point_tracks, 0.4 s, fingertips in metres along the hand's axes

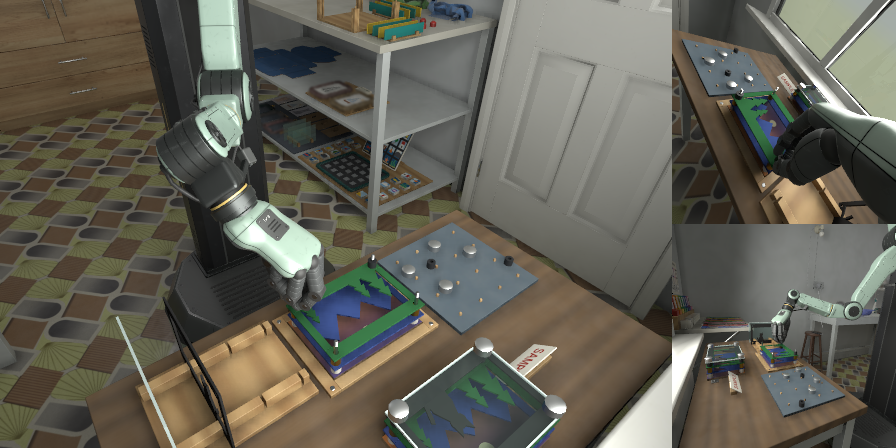R -65 106 688, -1 79 61, 91 25 -32, 5, tips 19 44 149, 31 68 149, 8 68 150, -13 52 67. Base. Camera 1304, 1 -79 -61
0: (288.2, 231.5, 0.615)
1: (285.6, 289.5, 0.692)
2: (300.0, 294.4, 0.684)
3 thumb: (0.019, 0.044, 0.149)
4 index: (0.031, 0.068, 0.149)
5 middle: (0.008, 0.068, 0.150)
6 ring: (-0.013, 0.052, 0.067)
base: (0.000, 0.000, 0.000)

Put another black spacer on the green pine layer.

0: (288.3, 235.7, 0.620)
1: (287.1, 293.5, 0.696)
2: (298.4, 297.4, 0.690)
3 thumb: (0.019, 0.053, 0.146)
4 index: (0.030, 0.064, 0.149)
5 middle: (0.008, 0.063, 0.148)
6 ring: (-0.013, 0.052, 0.068)
